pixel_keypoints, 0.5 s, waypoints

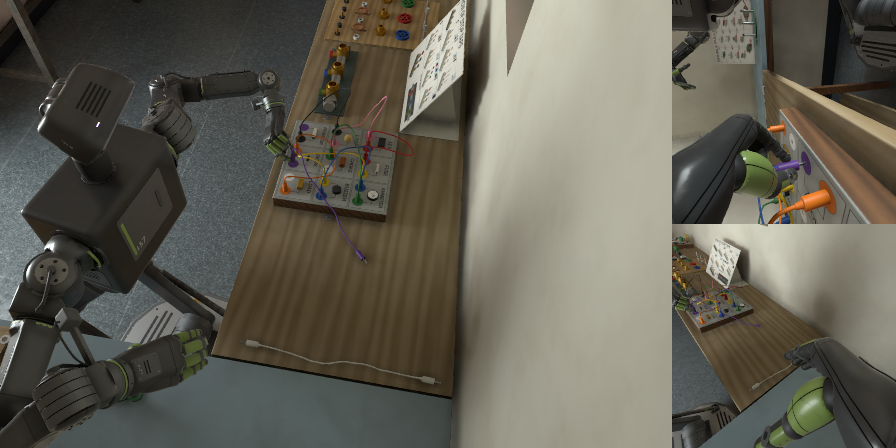R -293 210 911, -19 13 97, 94 -27 22, 96, tips 15 -12 123, 21 106 124, 4 106 125, -13 107 122, -28 104 102. L -133 -204 1595, 63 71 32, 50 -69 53, 0, tips 15 -38 125, 15 -61 125, 7 -45 63, -10 -43 56, -22 -42 51. Base. Camera 1247, 2 -59 -81

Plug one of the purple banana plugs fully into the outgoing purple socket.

R318694500294699500362666500t500500500i500500500 L427352502456394502453400502t504488496i502513496m500500500r500500500l500500500 B500500500
